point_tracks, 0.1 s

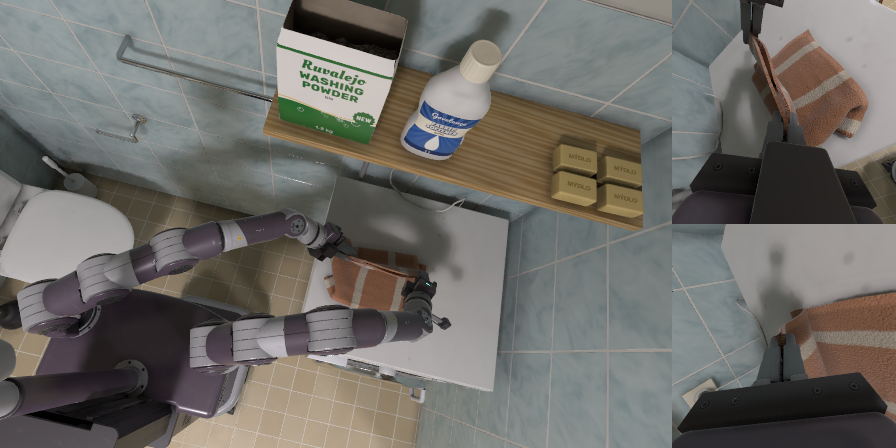R 245 152 1149, 25 -39 88, -41 78 47, 8. L 37 85 1138, 67 39 63, -68 67 31, 9. Camera 2062, 11 -31 -95
0: (417.8, 299.8, 1.043)
1: (423.3, 272.6, 1.142)
2: (418.3, 279.6, 1.155)
10: (318.4, 237.1, 1.063)
11: (344.5, 256.2, 1.143)
12: (351.5, 249.7, 1.134)

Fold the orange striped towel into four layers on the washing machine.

0: (412.7, 309.8, 1.064)
1: (419.6, 281.0, 1.161)
2: (414.7, 287.7, 1.175)
10: (315.9, 246.0, 1.083)
11: (341.8, 264.3, 1.163)
12: (348.3, 257.8, 1.155)
